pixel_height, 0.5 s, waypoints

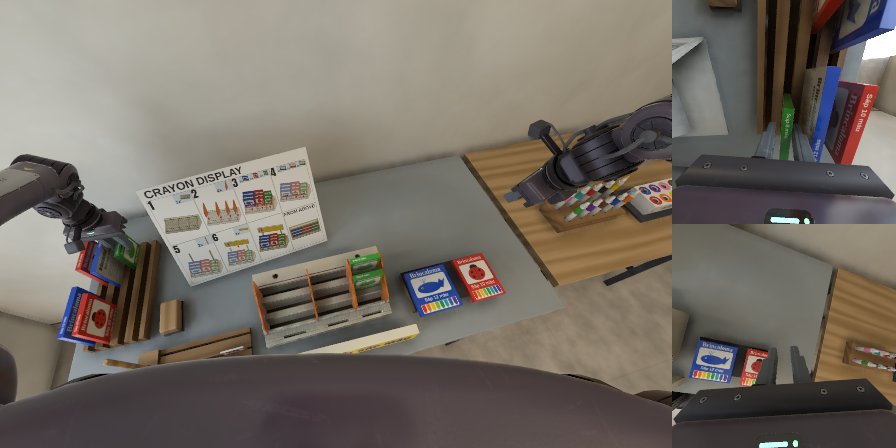R 399 477 385, 0 92 39, 82 -22 52, 18. L -591 671 357, 0 100 0, -97 0 -23, 22. Base. Head 0 57. Camera 768, 0 84 54, 100 0 0

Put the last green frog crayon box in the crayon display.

L121245097501500501478 B500500500
